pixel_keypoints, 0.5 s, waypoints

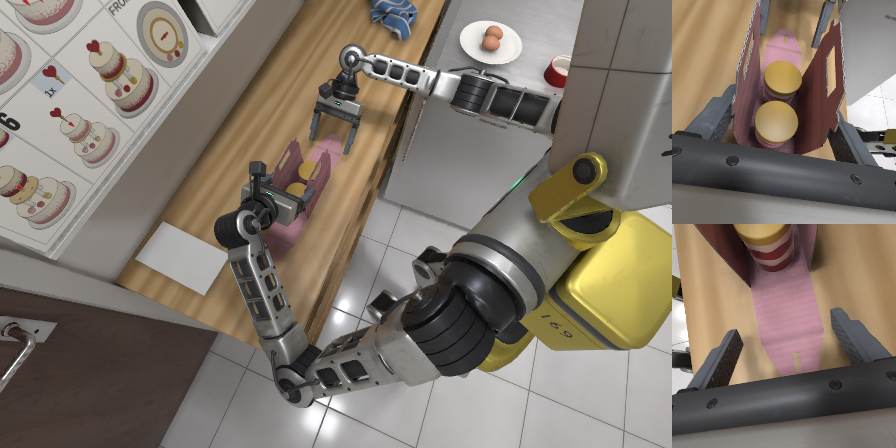R -17 -217 861, -28 83 48, -90 -40 16, 90. L -98 -89 728, 35 -47 81, 90 40 -16, 84. Base. Camera 752, 0 -38 -93

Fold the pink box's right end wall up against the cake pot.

R502319518509396517472376516 L429473499476451501438428500 B500500500
